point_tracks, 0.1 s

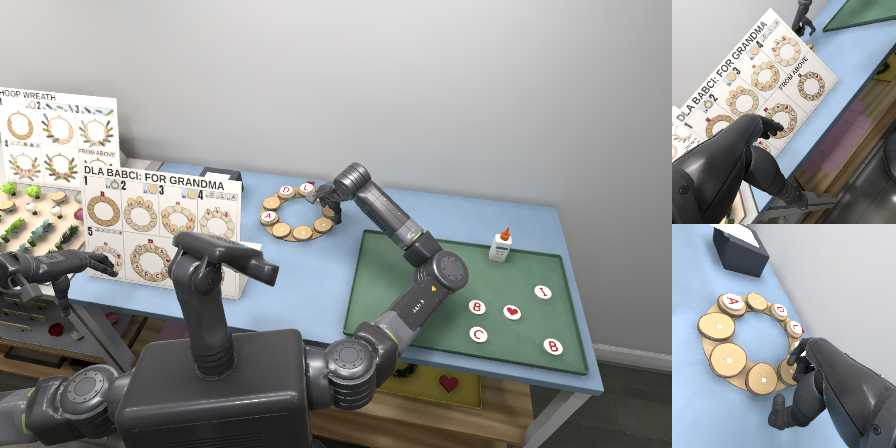R -20 -27 1201, 1 70 71, -45 -63 63, 30, tips 16 16 107, 16 79 108, 6 44 74, -9 39 65, -21 39 59. L -531 144 898, 4 68 73, -52 64 -57, 96, tips 15 12 123, 21 -106 124, 4 -106 125, -13 -107 122, -28 -104 102. Base. Camera 880, -1 -70 -71
0: (327.3, 181.4, 1.116)
1: (332.1, 219.1, 1.186)
2: (324.4, 208.3, 1.217)
3: (0.016, 0.016, 0.107)
4: (0.016, 0.079, 0.108)
5: (0.006, 0.044, 0.074)
6: (-0.009, 0.039, 0.065)
7: (-0.021, 0.039, 0.059)
10: (59.4, 255.3, 0.811)
11: (64.7, 310.5, 0.865)
12: (110.6, 271.0, 0.931)
13: (0.015, 0.012, 0.123)
14: (0.021, -0.106, 0.124)
15: (0.004, -0.106, 0.125)
16: (-0.013, -0.107, 0.122)
17: (-0.028, -0.104, 0.102)
base: (0.000, 0.000, 0.000)

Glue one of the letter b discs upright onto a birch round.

0: (355.4, 185.5, 1.103)
1: (358.8, 223.2, 1.173)
2: (350.0, 212.4, 1.204)
6: (-0.009, 0.040, 0.066)
10: (59.6, 255.3, 0.811)
11: (64.7, 310.5, 0.865)
12: (110.6, 271.0, 0.932)
